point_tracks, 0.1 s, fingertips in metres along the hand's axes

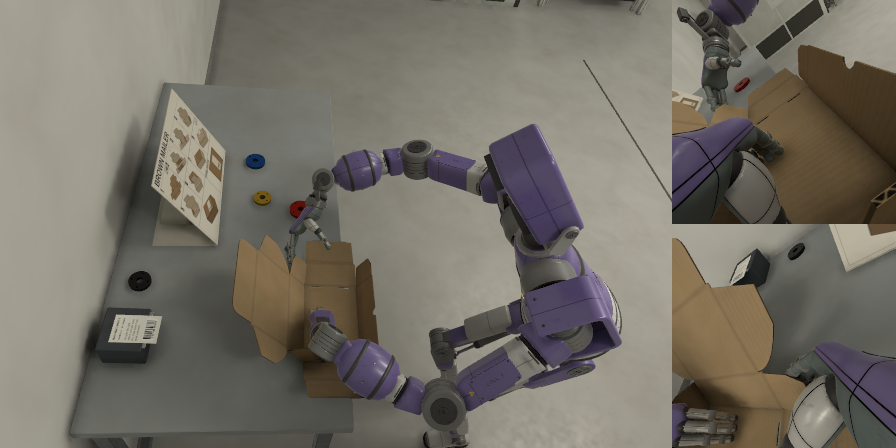R -76 86 1471, 31 92 -24, -91 37 21, 96, tips 15 -12 123, 21 107 124, 4 107 125, -13 107 121. L -35 308 1379, -13 62 78, 6 79 -62, 96, tips 15 12 123, 21 -106 124, 4 -106 125, -13 -107 122. Base. Camera 2054, 11 -63 -77
0: (296.5, 214.7, 1.500)
1: (326.8, 245.4, 1.459)
2: (290.9, 259.5, 1.483)
3 thumb: (0.015, -0.012, 0.123)
4 index: (0.021, 0.107, 0.124)
5 middle: (0.004, 0.107, 0.125)
6 ring: (-0.013, 0.107, 0.121)
10: (327.0, 315.4, 1.286)
11: (323.0, 356.6, 1.344)
12: (321.1, 317.2, 1.415)
13 thumb: (0.015, 0.012, 0.123)
14 index: (0.021, -0.106, 0.124)
15 middle: (0.004, -0.106, 0.125)
16 ring: (-0.013, -0.107, 0.122)
base: (0.000, 0.000, 0.000)

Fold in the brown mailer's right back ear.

0: (302.1, 213.8, 1.489)
1: (335.1, 245.0, 1.482)
2: (297.9, 259.1, 1.480)
4 index: (0.021, 0.105, 0.124)
5 middle: (0.004, 0.106, 0.125)
6 ring: (-0.014, 0.106, 0.121)
10: (325.9, 316.2, 1.300)
11: (323.1, 358.7, 1.351)
12: (320.8, 320.5, 1.427)
14 index: (0.021, -0.105, 0.124)
15 middle: (0.000, -0.109, 0.127)
16 ring: (-0.013, -0.107, 0.121)
